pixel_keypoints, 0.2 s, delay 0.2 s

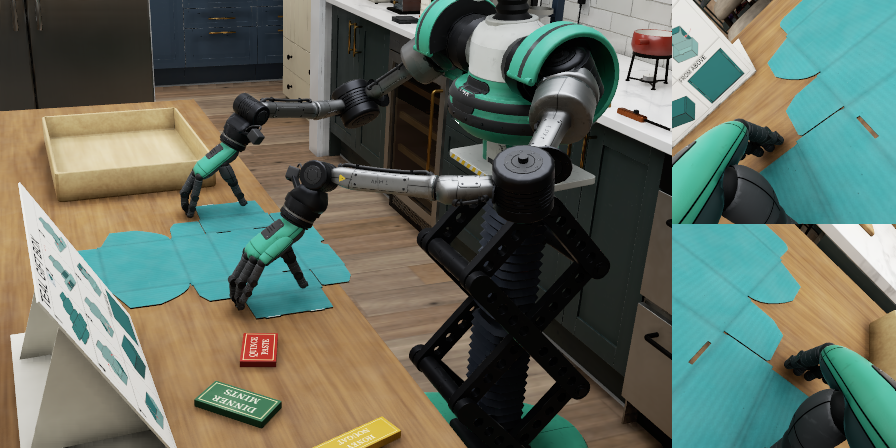R -259 -38 1841, 7 91 42, -94 20 -28, 96, tips 15 -12 123, 21 106 124, 4 106 125, -13 107 122, -28 104 102. L -114 114 1475, 8 91 41, 94 -21 27, 96, tips 15 12 123, 21 -106 124, 4 -106 125, -13 -107 122, -28 -104 102. Base. Camera 1552, 2 -92 -39

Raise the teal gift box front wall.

R373395500406465500354481500t500500500i500500500m500500500r500500500 L426508502466590502402613501 B500500500
